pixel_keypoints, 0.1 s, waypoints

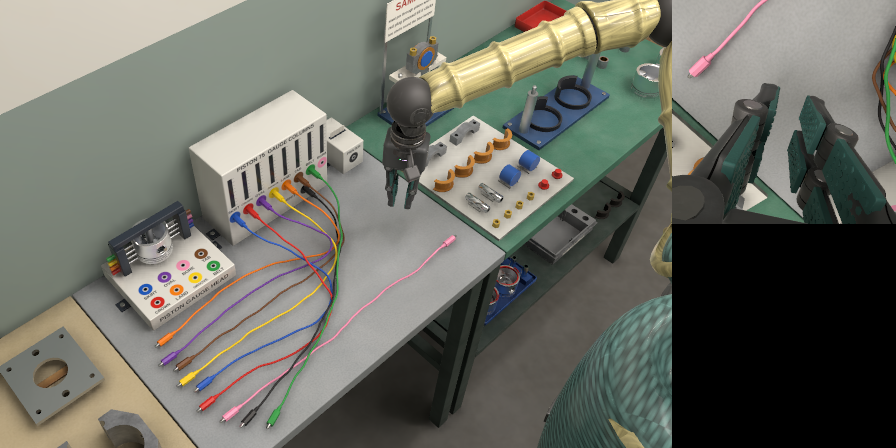R 130 -62 1434, -1 65 76, -98 -17 14, 20. Camera 1174, 0 -66 -75

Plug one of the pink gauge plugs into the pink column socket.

R584398495588469493569460498
